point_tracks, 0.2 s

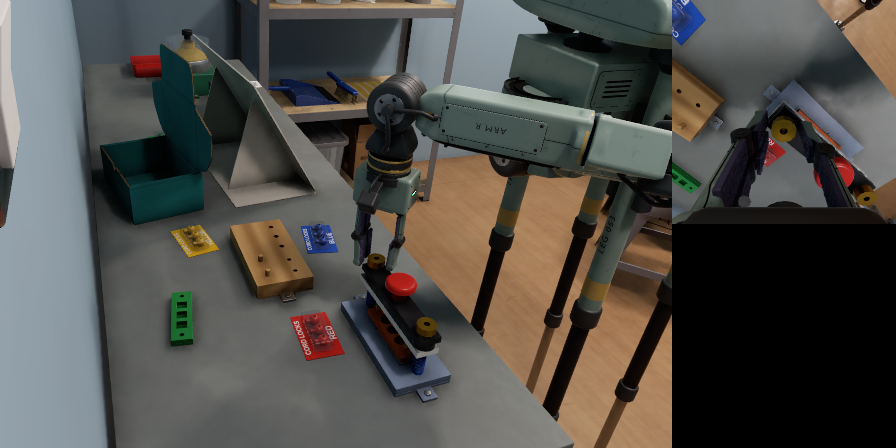R 65 47 892, -7 86 51, 90 28 -33, 36. Base. Camera 611, 7 -86 -51
0: (385.5, 184.6, 0.831)
1: (359.9, 247.5, 0.902)
2: (393.1, 258.1, 0.883)
base: (0.000, 0.000, 0.000)

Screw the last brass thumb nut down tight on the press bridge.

0: (385.6, 184.6, 0.831)
1: (358.7, 251.9, 0.891)
2: (394.4, 253.9, 0.894)
